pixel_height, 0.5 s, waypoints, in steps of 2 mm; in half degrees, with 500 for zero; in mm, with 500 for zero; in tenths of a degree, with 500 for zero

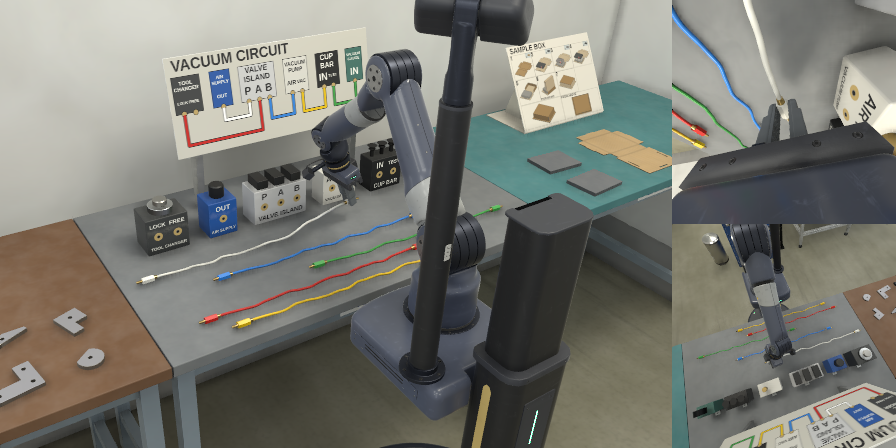R 70 941 1695, 27 94 21, -61 0 79, 15. Base. Camera 1867, 2 52 86, 100 -4 0

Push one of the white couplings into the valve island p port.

R347190475500494500485 B500500500
